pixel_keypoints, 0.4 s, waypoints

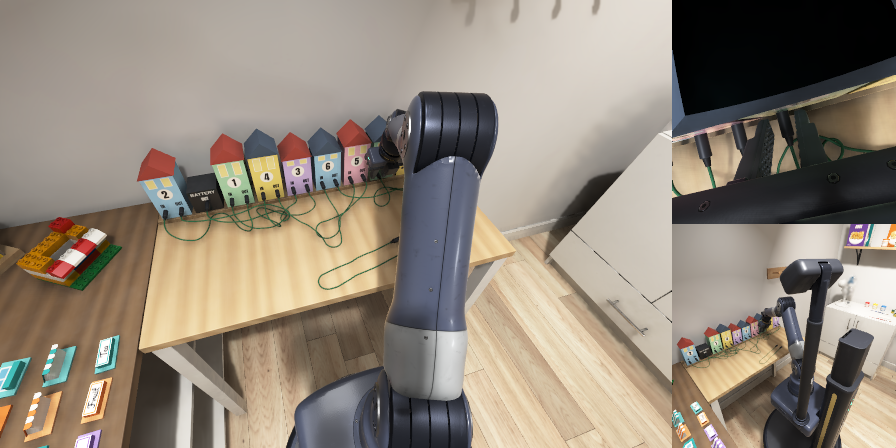R 127 -151 881, -12 30 94, 96 -20 19, 24. Base. Head -16 48. Camera 601, 0 -67 -74

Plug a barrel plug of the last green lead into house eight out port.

R554390491535424493549421493
